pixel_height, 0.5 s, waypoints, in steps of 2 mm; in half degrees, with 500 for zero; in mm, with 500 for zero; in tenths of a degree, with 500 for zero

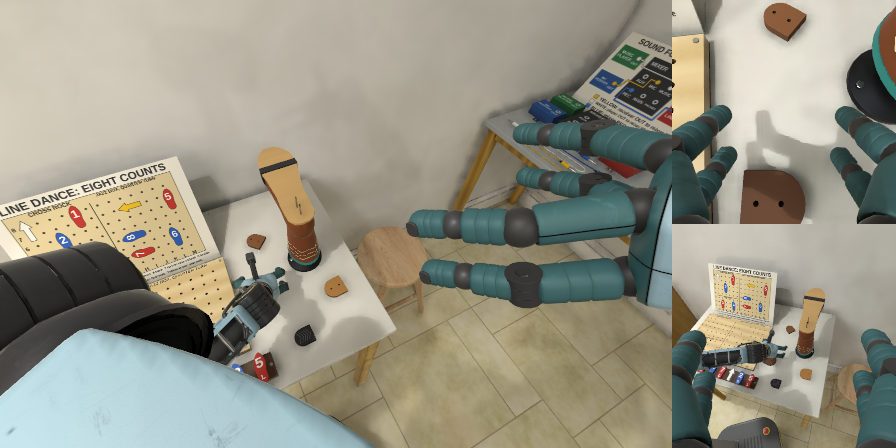R 107 160 145, -61 50 61, 72 4 69, 112, tips 19 -66 131, 19 66 131, -19 66 131, -19 -66 131. L -191 727 367, -19 77 62, 96 0 29, 76, tips 19 46 131, 19 -47 131, -19 -47 131, -19 47 131. Base. Camera 1564, 0 80 61, 100 0 0

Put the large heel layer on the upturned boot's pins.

R491196702500500500500 L262300408500501500495t500498500i500503500m500503500r500497500 B500500500
